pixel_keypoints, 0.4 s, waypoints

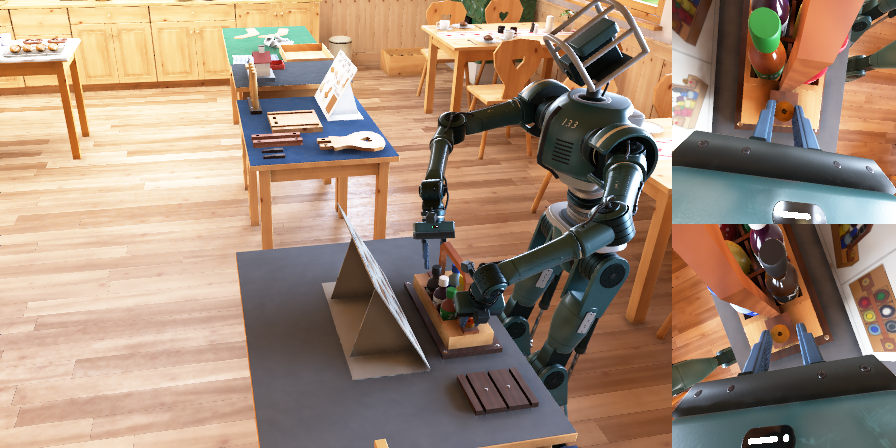R 279 114 1829, 3 100 1, -100 4 -2, 35. L 333 242 1618, -5 56 83, 100 -4 8, 24. Base. Camera 1904, 1 -88 -47

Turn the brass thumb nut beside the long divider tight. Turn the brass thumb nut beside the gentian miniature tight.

R601497506610560505593561505 L642610501635642500627643502 B500500501
